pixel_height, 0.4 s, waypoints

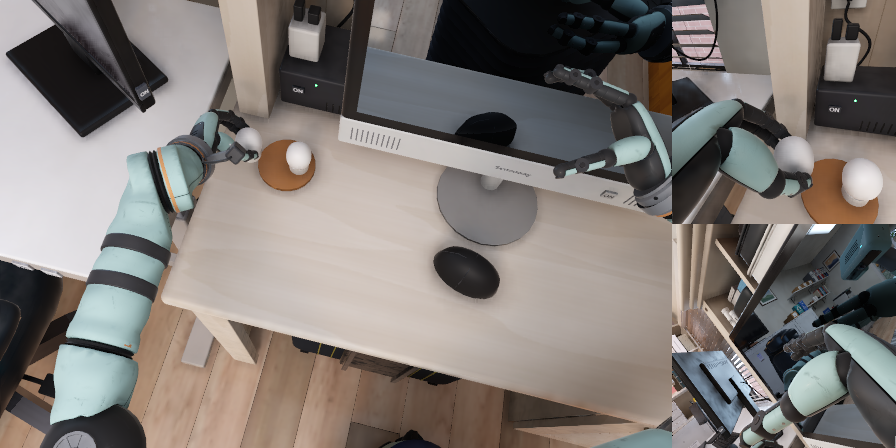R 246 399 285, -100 -5 2, 3 -24 97, 81, tips 13 -10 103, 18 89 104, 3 90 105. L -96 653 411, 59 76 26, 40 0 -92, 34, tips 13 -15 105, 18 -61 105, 3 -62 105. Camera 743, 5 92 39, 100 -6 0

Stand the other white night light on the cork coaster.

R561121344500500500500 L265143065500500500485t501487498i499508498m500505499
